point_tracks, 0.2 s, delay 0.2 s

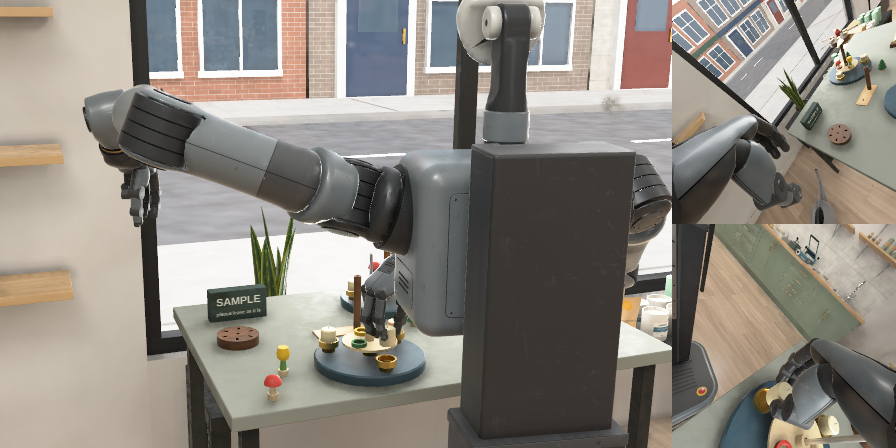R 96 196 1579, -1 97 24, -77 15 -63, 22, tips 17 26 123, 25 64 124, 6 65 124, -14 43 56. L -352 -19 1559, 0 97 24, -10 24 -97, 48, tips 17 -15 124, 26 -79 125, 6 -79 125, -13 -40 67. Base. Camera 670, 1 -97 -24
0: (388.5, 266.6, 1.551)
1: (395.3, 326.2, 1.592)
2: (378.7, 331.3, 1.566)
3: (0.017, 0.026, 0.123)
4: (0.025, 0.064, 0.124)
5: (0.006, 0.065, 0.124)
6: (-0.014, 0.043, 0.056)
10: (139.2, 147.8, 1.530)
11: (136.7, 217.2, 1.526)
12: (148.4, 208.6, 1.592)
13: (0.017, -0.015, 0.124)
14: (0.026, -0.079, 0.125)
15: (0.006, -0.079, 0.125)
16: (-0.013, -0.040, 0.067)
base: (0.000, 0.000, 0.000)

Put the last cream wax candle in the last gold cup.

0: (388.7, 268.8, 1.552)
1: (392.2, 329.2, 1.589)
2: (381.5, 332.5, 1.572)
3: (0.018, 0.037, 0.120)
4: (0.024, 0.057, 0.122)
5: (0.006, 0.060, 0.122)
6: (-0.013, 0.043, 0.056)
10: (139.3, 147.6, 1.529)
11: (136.8, 217.1, 1.526)
12: (148.5, 208.5, 1.592)
14: (0.027, -0.079, 0.125)
15: (0.006, -0.080, 0.125)
16: (-0.013, -0.040, 0.066)
